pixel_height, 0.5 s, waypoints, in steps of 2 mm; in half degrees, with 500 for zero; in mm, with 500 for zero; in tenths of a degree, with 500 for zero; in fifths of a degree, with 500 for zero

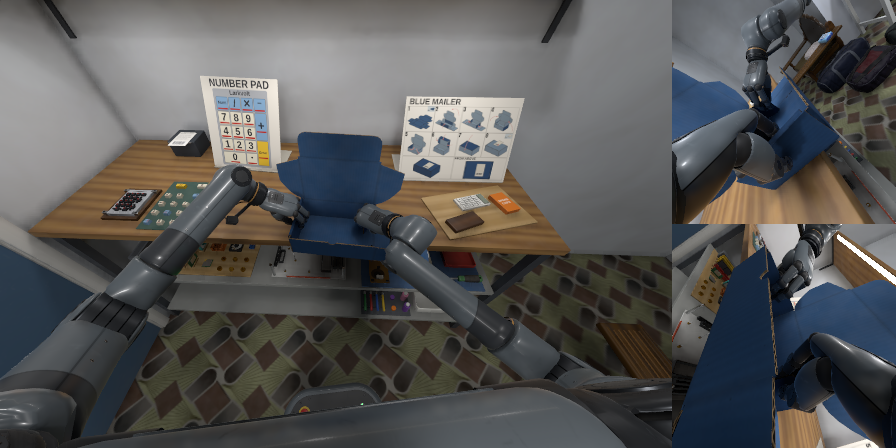R 94 532 460, 6 83 56, -82 -28 50, 0, tips 10 40 121, 24 51 124, 6 53 126, -14 43 56. L -129 525 461, 16 96 22, -99 14 9, 6, tips 18 -44 121, 25 -66 125, 6 -67 124, -14 -42 53. Base. Head -6 49. Camera 1435, 0 75 66, 100 0 0

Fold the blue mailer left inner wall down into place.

R364226444497499500500t509524489i499484493m500482490r500500500 L295228440494500503501t500502500i500499499m500499500r500500501 B500500499 E499500
